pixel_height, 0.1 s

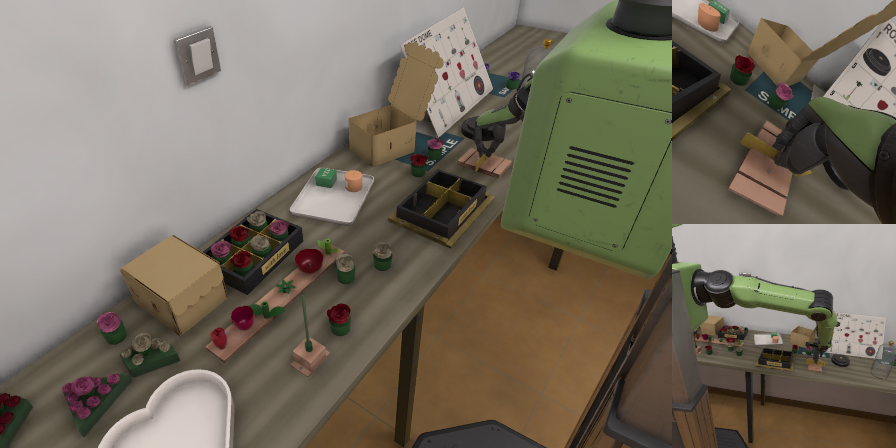R 364 681 1111, 0 100 1, -79 0 62, 0, tips 15 40 124, 24 52 125, 6 53 125, -10 40 63. Base. Camera 723, -2 63 77, 100 4 0

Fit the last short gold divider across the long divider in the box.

R485148049500500500501t501511496i498494498m500495498r500500498
